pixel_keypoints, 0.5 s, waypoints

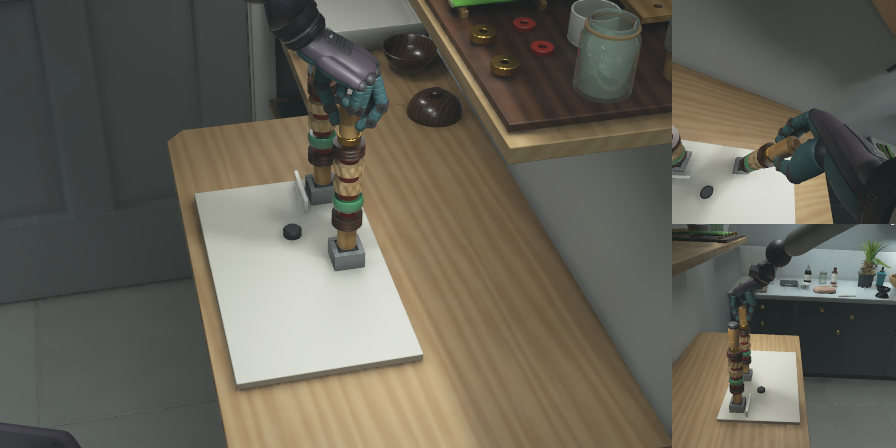R 17 -141 1478, -1 78 63, 99 9 -9, 18, tips 13 31 123, 25 64 125, 5 63 124, -10 42 56, -22 41 51. Base. Camera 1061, 1 -79 -62

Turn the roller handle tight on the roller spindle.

R515217501509330505517343496t508534484i495480492m500484493r500502499l500501500 B500500500
